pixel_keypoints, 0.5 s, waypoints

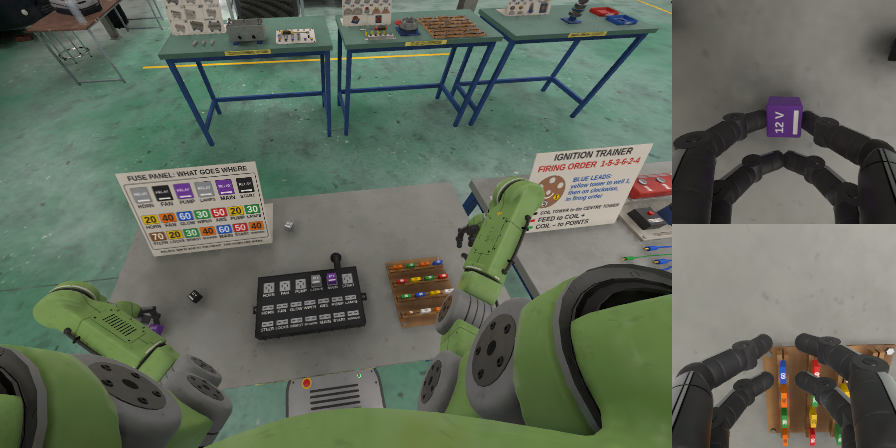R 413 78 767, 0 56 83, 12 82 -56, 18, tips 19 -17 146, 18 17 147, -18 17 146, -18 -17 147. L -553 307 715, 0 56 83, -4 83 -56, 22, tips 18 19 146, 18 -19 146, -18 -6 141, -18 6 141. Base. Head -7 56. Camera 799, 0 -56 -83

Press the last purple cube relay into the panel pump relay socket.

R650505500628530497632542503t500499500i500500500m500500500r500500500 L276639480306662489310647477t500475489i500536482m500521489r500479489 B500500500
